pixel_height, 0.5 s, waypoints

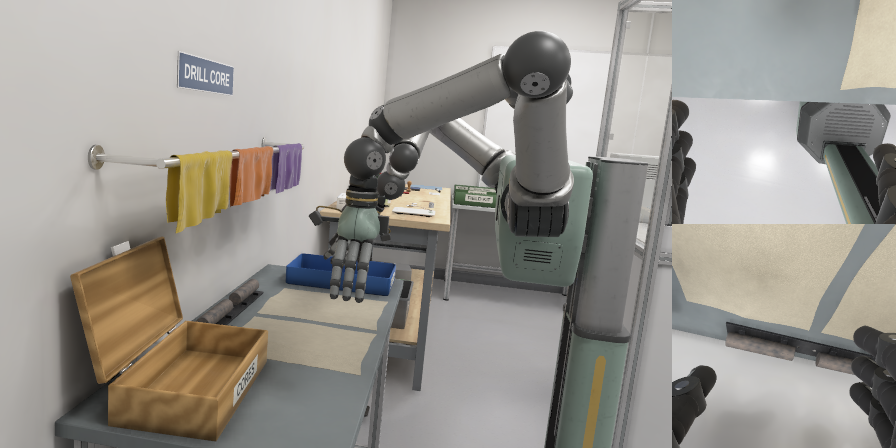R 22 345 1565, -57 81 14, 5 20 -98, 99, tips 0 -60 145, 23 57 147, 0 57 147, -23 57 147. L 58 298 1082, 0 100 0, 23 0 97, 126, tips 0 76 145, 23 -74 147, 0 -74 147, -23 -74 147. Base. Camera 534, 1 17 98, 100 -7 0

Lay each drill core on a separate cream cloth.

R329248187506492516501t500500500i500501500m500501500r500501500 L354281236 B500500500
